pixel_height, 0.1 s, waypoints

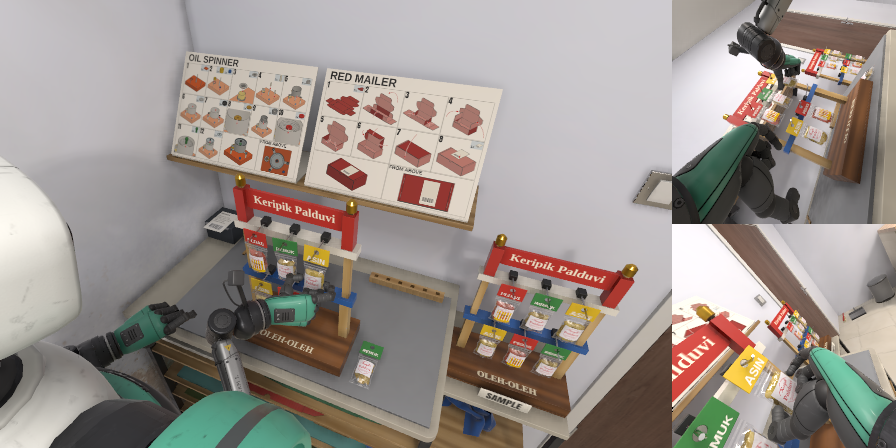R -32 552 549, 33 18 93, 94 1 -34, 30, tips 16 16 110, 16 78 110, 6 45 63, -10 43 56, -22 42 51. L -339 678 525, 39 54 75, -75 66 -8, 39, tips 15 -9 115, 15 -84 116, 6 -43 74, -10 -40 66, -21 -39 59. Base. Camera 841, 2 59 81, 100 -3 0

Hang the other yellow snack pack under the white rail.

R315278288500500500485t500505499i501496498m500500500r500500500l500500500 L183321163500500500501t500500500i499500500m500500500r500500500l500500500 B500500500
